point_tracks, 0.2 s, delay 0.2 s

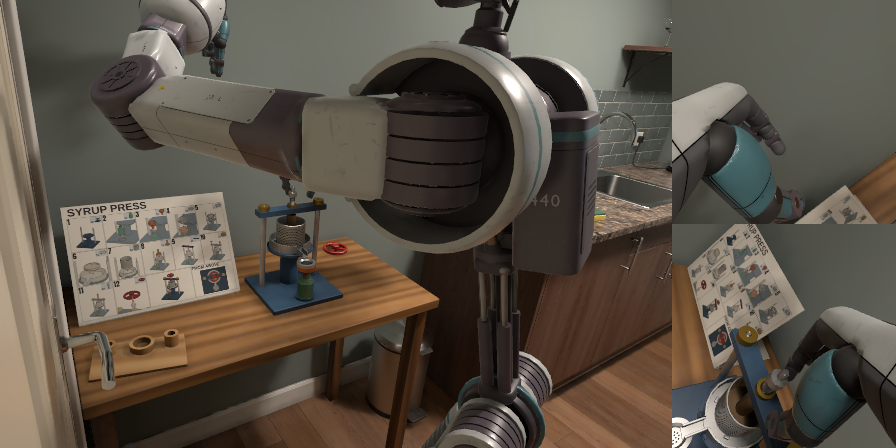R -105 -97 1297, -8 92 37, -97 -16 17, 25, tips 21 27 153, 22 91 155, 8 54 93. L -307 -401 1154, -8 92 37, 39 37 -84, 31, tips 22 -22 153, 22 -94 155, 8 -54 93. Base. Camera 705, 8 -93 -37
0: (301.0, 148.2, 1.252)
1: (306.1, 190.4, 1.293)
2: (291.1, 188.2, 1.301)
3: (0.021, 0.027, 0.153)
4: (0.022, 0.091, 0.155)
5: (0.008, 0.054, 0.093)
10: (214.0, 14.9, 1.109)
11: (216.6, 67.1, 1.133)
12: (213.3, 65.5, 1.176)
13: (0.022, -0.022, 0.153)
14: (0.022, -0.094, 0.155)
15: (0.008, -0.054, 0.093)
base: (0.000, 0.000, 0.000)

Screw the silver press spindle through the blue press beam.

0: (304.7, 148.3, 1.257)
1: (309.3, 190.3, 1.298)
2: (295.2, 188.1, 1.305)
3: (0.021, 0.026, 0.153)
4: (0.022, 0.086, 0.154)
10: (214.0, 14.8, 1.109)
11: (216.7, 67.0, 1.132)
12: (213.3, 65.4, 1.175)
15: (0.008, -0.054, 0.092)
